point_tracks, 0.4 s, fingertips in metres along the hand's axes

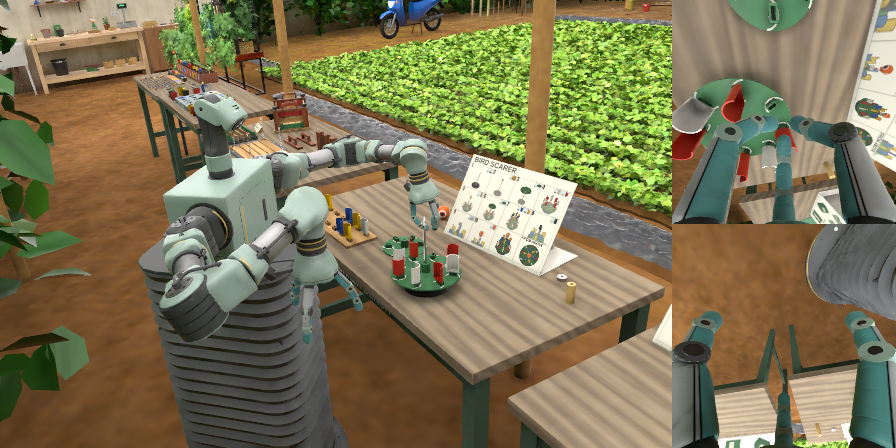R -33 185 1188, 10 90 42, 28 -43 86, 142, tips 0 -82 147, 71 41 147, -71 41 147. L 299 3 1799, 28 90 35, 56 -44 70, 17, tips 0 17 146, 14 -8 146, -15 -8 146. Base. Camera 942, -9 -90 -42
0: (312.8, 261.6, 1.138)
1: (306.7, 335.4, 1.118)
2: (330.5, 291.5, 1.258)
3 thumb: (0.000, -0.082, 0.147)
4 index: (0.071, 0.041, 0.147)
5 middle: (-0.071, 0.041, 0.147)
10: (421.4, 189.1, 1.757)
11: (432.7, 221.4, 1.812)
12: (427.4, 226.7, 1.786)
13 thumb: (0.000, 0.017, 0.146)
14 index: (0.014, -0.008, 0.146)
15 middle: (-0.015, -0.008, 0.146)
base: (0.000, 0.000, 0.000)

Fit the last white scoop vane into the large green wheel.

0: (312.9, 261.6, 1.138)
1: (306.7, 335.3, 1.119)
2: (330.5, 291.5, 1.258)
10: (402.6, 183.2, 1.827)
11: (413.5, 214.9, 1.881)
12: (404.5, 219.5, 1.863)
13 thumb: (0.000, 0.018, 0.146)
14 index: (0.015, -0.009, 0.146)
15 middle: (-0.016, -0.009, 0.147)
